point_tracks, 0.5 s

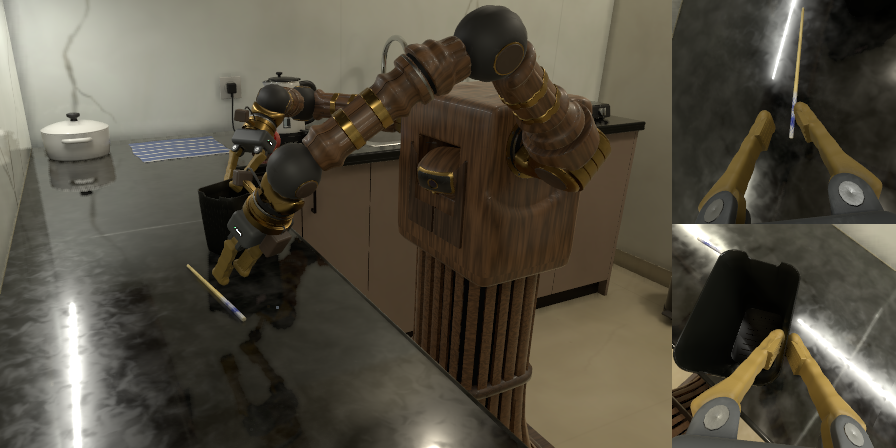R -210 -82 1132, -36 88 -31, -82 -14 55, 2. L -156 68 843, -49 65 58, 61 -22 76, 26. Camera 1301, 0 -93 -35
0: (256.0, 134.2, 1.170)
1: (236.1, 183.5, 1.126)
2: (228.3, 182.4, 1.138)
10: (264.9, 215.5, 0.773)
11: (243.4, 263.6, 0.860)
12: (220.6, 272.3, 0.825)

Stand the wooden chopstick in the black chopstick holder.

0: (255.9, 134.2, 1.170)
1: (235.8, 183.4, 1.127)
2: (228.6, 182.4, 1.138)
10: (251.9, 222.0, 0.755)
11: (251.0, 271.3, 0.850)
12: (223.1, 279.1, 0.825)
